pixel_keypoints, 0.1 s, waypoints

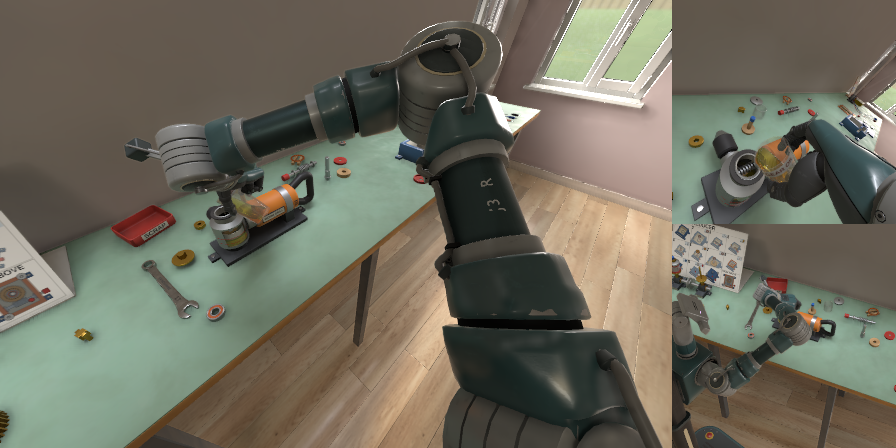R -215 -54 541, -15 59 79, 18 -77 61, 45, tips 15 15 124, 24 75 125, 6 76 125, -10 42 56, -22 41 51. Base. Head -30 42. Camera 1335, 0 -74 -67

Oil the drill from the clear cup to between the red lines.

R412384473402460476412438464t501522496i499490498m500489497r500500500l500500500 B501499500 E504498
